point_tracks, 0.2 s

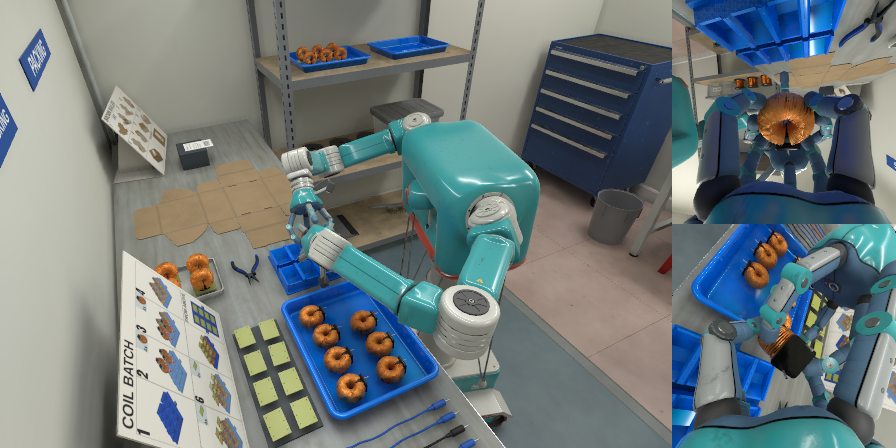R -60 35 1043, 20 94 -27, -97 15 -20, 55, tips 0 -34 123, 99 0 106, 0 34 123, -91 0 113. L -56 38 1036, -21 -7 98, -65 76 -8, 56, tips 0 37 122, 34 0 123, 0 -32 123, -35 0 123. Base. Camera 1604, -2 -81 -58
0: (302.8, 193.3, 1.076)
1: (325.9, 234.6, 1.050)
2: (296.8, 239.3, 1.036)
3: (0.000, -0.034, 0.123)
4: (0.099, 0.000, 0.106)
5: (0.000, 0.034, 0.123)
6: (-0.091, 0.000, 0.113)
10: (321.2, 243.8, 0.919)
11: (303.1, 249.7, 1.033)
12: (322.7, 226.8, 1.039)
13: (0.000, 0.037, 0.122)
14: (0.034, 0.000, 0.123)
15: (0.000, -0.032, 0.123)
16: (-0.035, 0.000, 0.123)
base: (0.000, 0.000, 0.000)

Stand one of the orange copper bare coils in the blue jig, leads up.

0: (302.7, 193.1, 1.076)
1: (323.0, 234.8, 1.049)
2: (299.6, 238.6, 1.037)
3: (0.000, -0.010, 0.114)
4: (0.099, 0.000, 0.105)
5: (0.000, 0.001, 0.108)
6: (-0.093, 0.000, 0.111)
10: (321.4, 243.9, 0.919)
11: (305.2, 247.5, 1.034)
12: (320.9, 229.1, 1.039)
13: (0.000, 0.028, 0.120)
14: (0.021, -0.002, 0.119)
15: (0.002, -0.020, 0.119)
16: (-0.024, -0.002, 0.120)
